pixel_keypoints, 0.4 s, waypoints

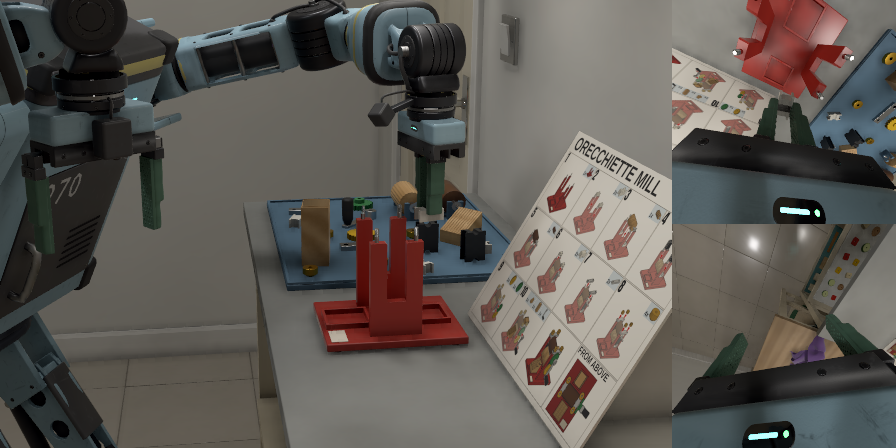R -233 4 1013, 0 96 28, 72 -19 66, 110. L 128 -28 1404, 1 96 28, -37 -26 89, 18. Base. Camera 543, -1 -96 -28

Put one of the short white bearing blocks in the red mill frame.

R257325500 L564316438561451435565457444 B500500500
